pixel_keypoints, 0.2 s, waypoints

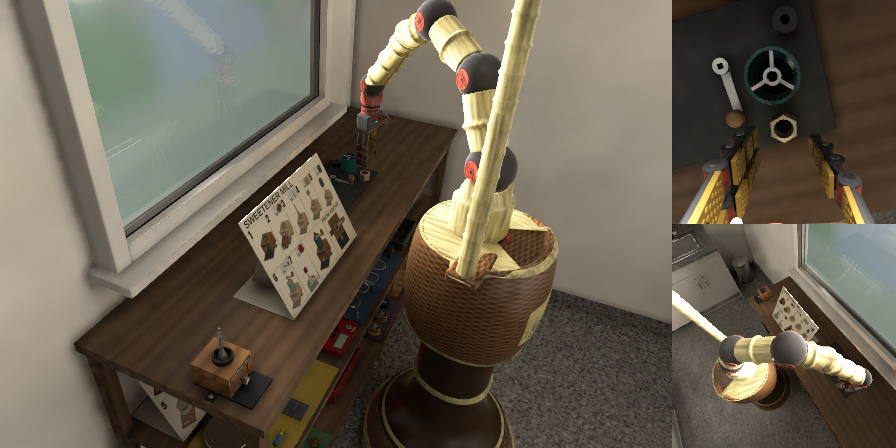R 114 -245 1914, -4 82 57, 61 -44 66, 54. Base. Camera 1823, 4 -81 -58

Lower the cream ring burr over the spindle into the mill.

R532360504524409504534399504 B500500500
